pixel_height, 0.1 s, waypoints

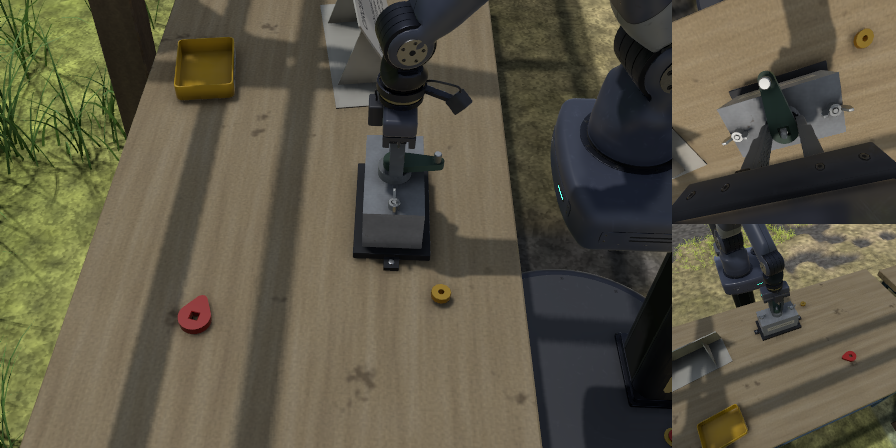R 83 836 870, -1 100 0, -6 0 -100, 35. Base. Camera 958, -1 75 66, 100 1 0

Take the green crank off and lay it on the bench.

R396143155500498500465 B500500500
